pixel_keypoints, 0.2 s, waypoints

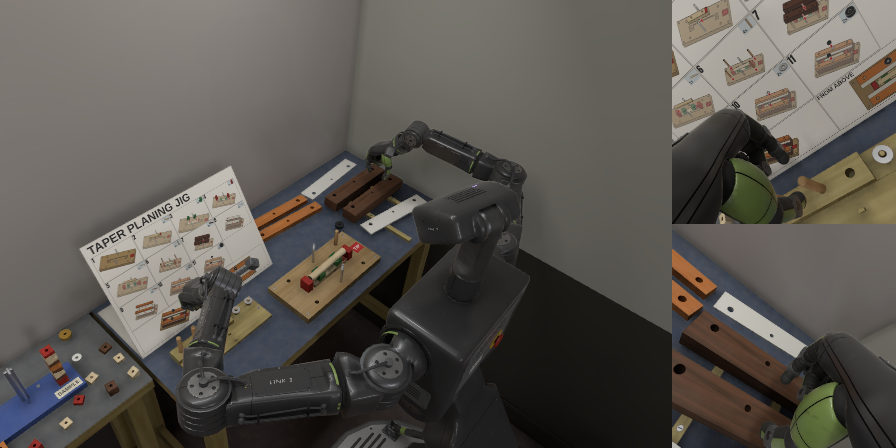R 135 -169 1752, -8 72 69, -75 -50 44, 27, tips 15 18 124, 15 76 125, 7 43 74, -10 40 66, -21 39 60. L -325 213 1334, -7 72 69, 76 49 -44, 19, tips 15 -23 124, 15 -71 126, 6 -43 75, -10 -40 66, -21 -39 60. Base. Camera 1204, 7 -73 -68

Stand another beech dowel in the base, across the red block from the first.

R545377500544426501535418499t500499500i500500500l500500500 L366583506375634507367623504t500496501i500506500m500500500r500500499l500500500 B500500500
